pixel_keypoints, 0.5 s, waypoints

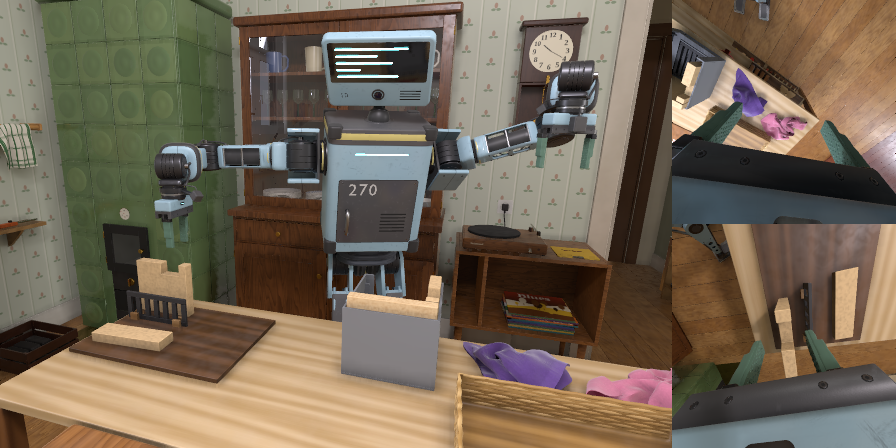R -448 46 1136, -1 97 22, -20 22 -96, 58. L 571 -153 1013, -2 97 23, 99 0 11, 110. Base. Camera 543, 2 -97 -22

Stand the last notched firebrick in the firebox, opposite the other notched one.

R319463517332520516314530518 L731335500748408499700408500 B500500500
